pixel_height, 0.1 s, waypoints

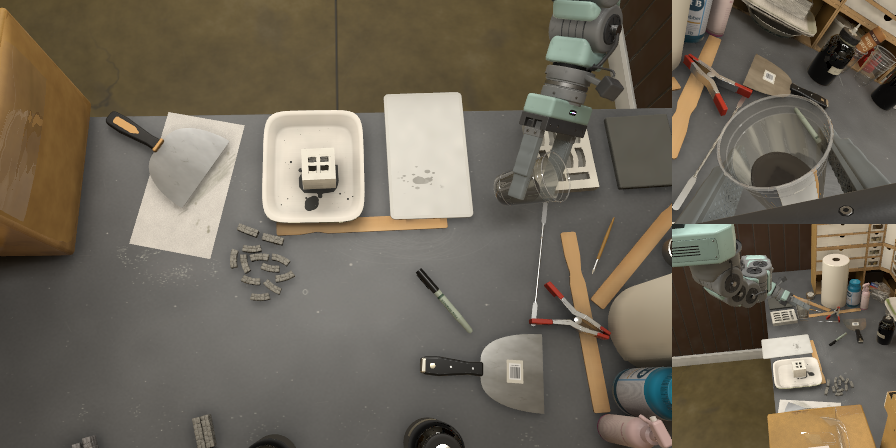R 300 850 289, -22 50 -84, -77 -62 -16, 69. Camera 981, -1 96 27, 100 1 0

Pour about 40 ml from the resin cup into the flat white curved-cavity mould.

R542160111503478518499
